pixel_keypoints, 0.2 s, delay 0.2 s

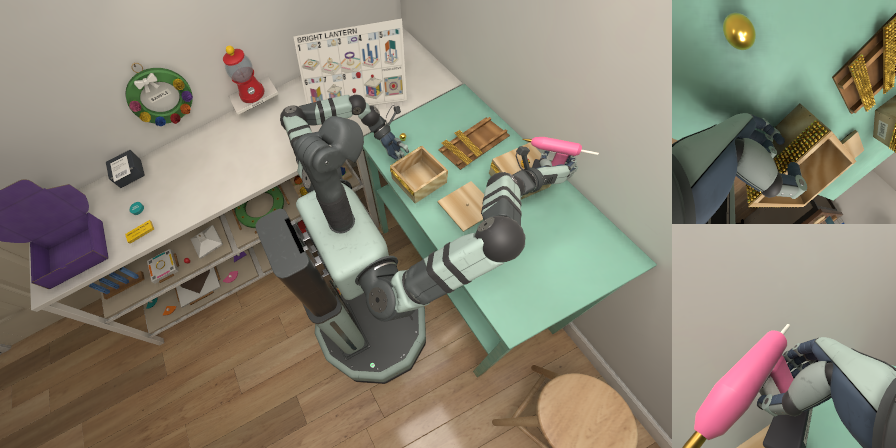R 611 -185 1039, 45 -64 62, 89 28 -36, 45, tips 12 9 105, 18 66 105, 3 66 106, -11 67 103. L 262 -242 1357, 63 62 -48, -21 -45 -87, 19, tips 14 -17 91, 14 -60 92, 5 -37 59, -8 -32 52. Base. Camera 1173, -20 -46 -86

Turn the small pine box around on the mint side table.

R716435499710396497730401502t501511500i500495499m500496499r500499500 L548372501570391498571403505t500501500i499498499m500500503r500499503 B500500500
